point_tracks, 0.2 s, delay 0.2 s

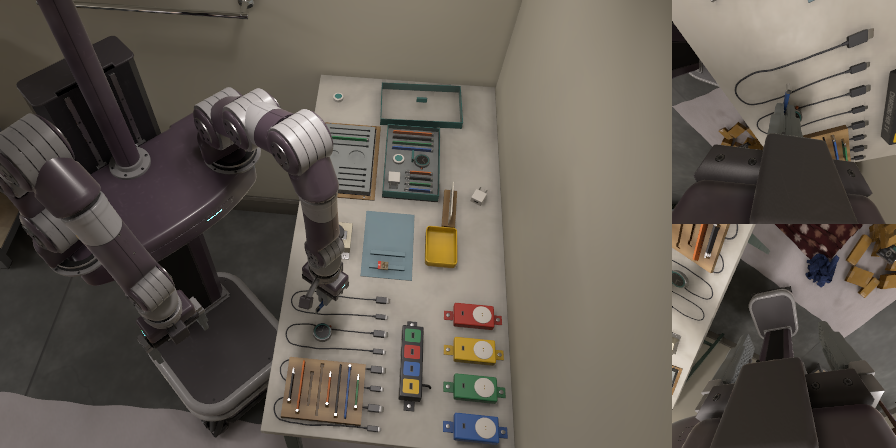R -306 224 1157, 0 54 84, -75 56 -36, 94. L -23 169 1371, 0 55 83, 80 50 -33, 3. Base. Camera 2146, 0 -54 -84
0: (163.7, 312.2, 1.056)
1: (202.9, 319.8, 1.177)
2: (153.7, 356.2, 1.137)
10: (324.2, 271.0, 1.271)
11: (328.8, 298.8, 1.367)
12: (321.0, 293.4, 1.375)
base: (0.000, 0.000, 0.000)

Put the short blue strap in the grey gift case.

0: (163.8, 312.1, 1.056)
1: (203.0, 319.7, 1.177)
2: (153.8, 356.2, 1.137)
10: (332.8, 228.0, 1.331)
11: (335.5, 257.4, 1.427)
12: (330.7, 251.6, 1.436)
